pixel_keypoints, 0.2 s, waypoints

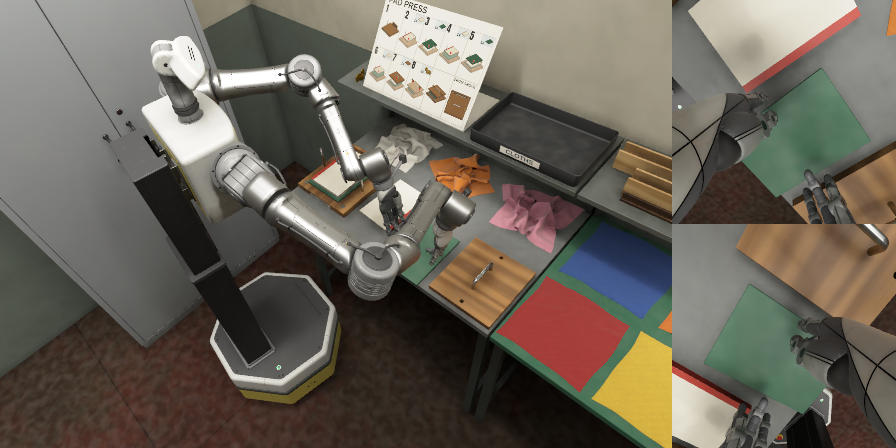R 272 14 1451, -52 -14 84, 40 83 38, 20, tips 30 104 101, 28 152 108, 6 128 133, -19 157 105. L 239 -6 1470, 66 74 -11, 23 -34 -91, 21, tips 30 -105 101, 29 -155 105, 6 -128 133, -18 -153 109. Base. Camera 2050, -14 -64 -76

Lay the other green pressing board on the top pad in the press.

R616522508587507509590519507t500499501i500503496m500501500r500500500 L551462506579501507574506507t500501500i500500500m500500500r500496495
